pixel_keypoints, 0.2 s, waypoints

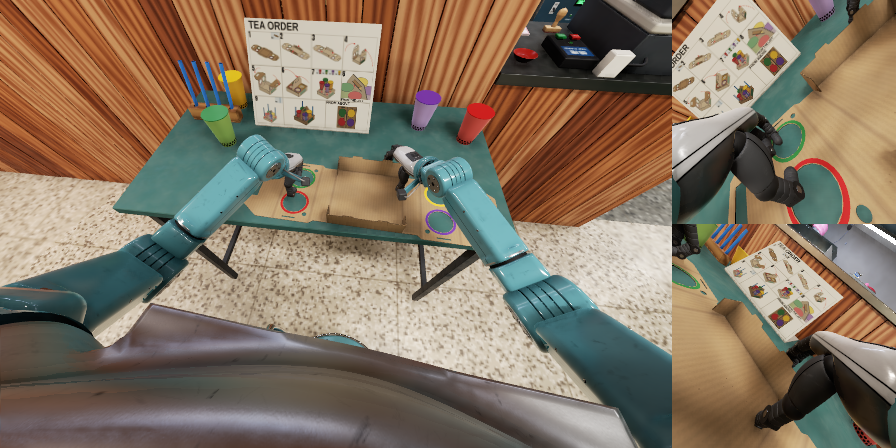R 172 -153 671, -9 20 98, -26 -95 17, 83, tips 15 -2 124, 21 96 125, 4 96 125. L -114 -116 660, 0 51 86, -17 85 -50, 24, tips 16 -19 107, 17 -73 107, 6 -43 74. Base. Camera 532, 0 -51 -86

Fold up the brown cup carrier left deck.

R572395509561450507550400508t502500500i500499500m500500500 L453393502459448505462434498t500500500i500499500m500500500
